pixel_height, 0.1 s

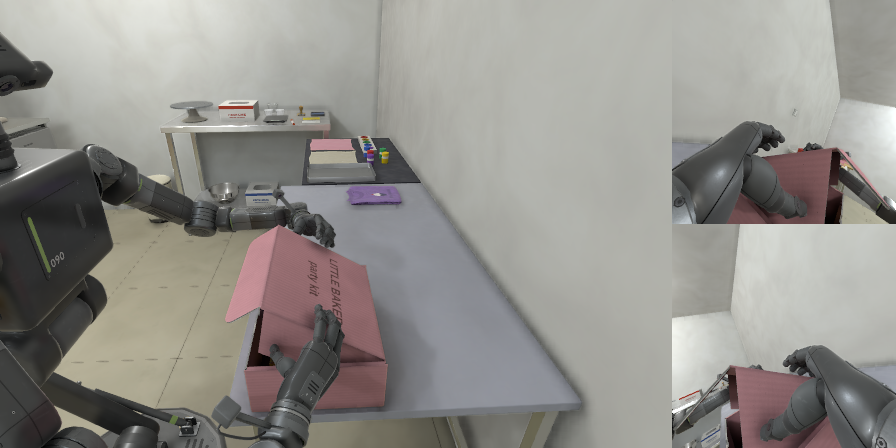R -68 452 465, -28 17 94, 78 -54 33, 89, tips 15 -6 125, 21 99 125, 4 98 126, -13 99 122, -27 99 105. L -81 445 752, -19 20 -96, -81 53 26, 89, tips 14 5 124, 21 -98 125, 4 -98 125, -12 -99 121, -29 -99 105. Base. Camera 635, 0 46 89, 100 0 0

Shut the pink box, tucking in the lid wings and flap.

R297330183500500501499t501501500i500500500m500500500r500500500l499500501 L301227220513492502499t501498501i501500500m500500500r500500500l500500500 B500500500
